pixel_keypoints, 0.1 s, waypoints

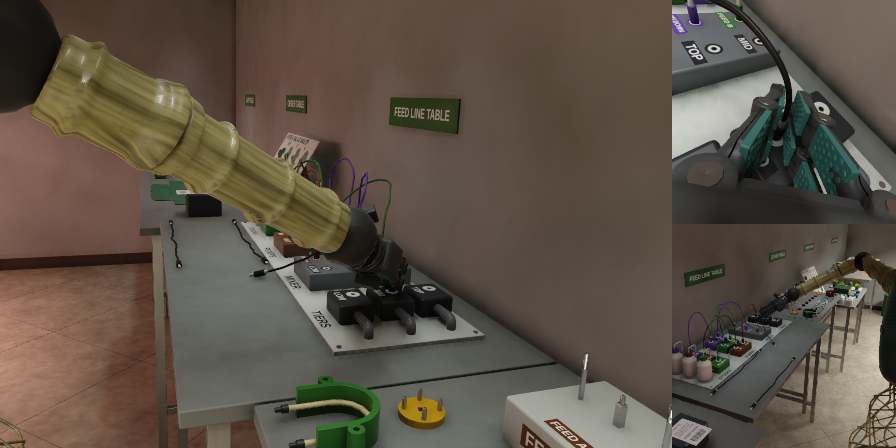R 103 89 989, 38 31 87, 89 14 -43, 11. Camera 378, 4 -97 -22

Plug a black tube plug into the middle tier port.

R535547500546569502566575498
